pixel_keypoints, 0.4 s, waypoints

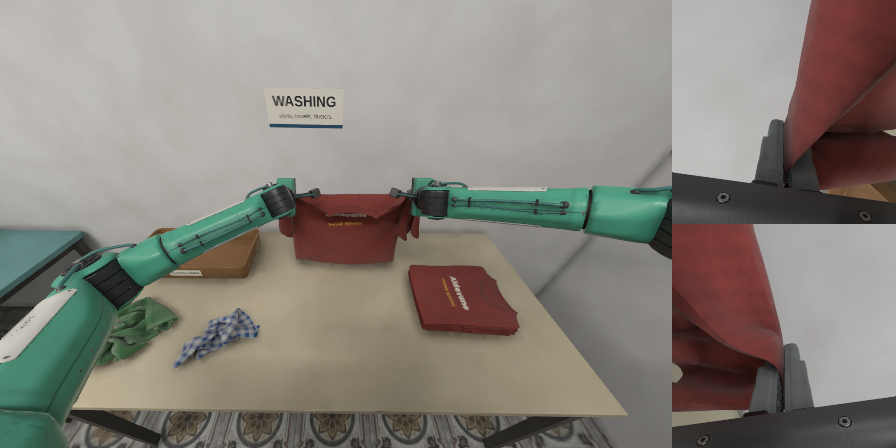R 254 -103 761, 1 -23 97, 0 -97 -23, 3. L -147 -102 767, 0 -22 98, -1 98 22, 3. Base. Head 0 38. Camera 1608, 0 -79 -62

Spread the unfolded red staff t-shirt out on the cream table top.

R587490485574484487574478491 L448489486455484488455478491 B500500500 E500499
